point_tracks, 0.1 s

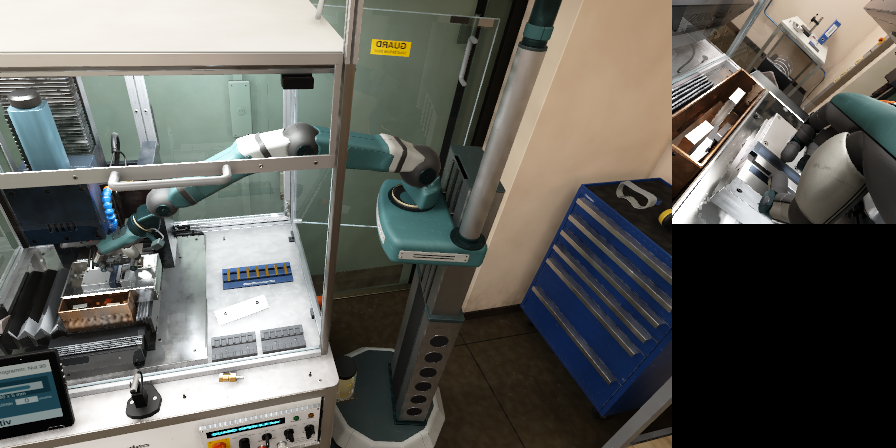R -555 122 1087, -18 81 56, -95 -1 -30, 5, tips 18 32 106, 18 62 108, 6 43 74. Base. Camera 1958, 7 -79 -62
0: (112.4, 233.5, 1.020)
1: (122.8, 270.8, 1.091)
2: (111.9, 271.1, 1.083)
3: (0.018, 0.032, 0.106)
4: (0.018, 0.062, 0.108)
5: (0.006, 0.043, 0.074)
base: (0.000, 0.000, 0.000)

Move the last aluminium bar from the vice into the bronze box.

0: (112.5, 234.0, 1.021)
1: (122.6, 271.3, 1.092)
2: (112.4, 271.5, 1.084)
3: (0.018, 0.034, 0.106)
4: (0.018, 0.060, 0.108)
5: (0.006, 0.044, 0.074)
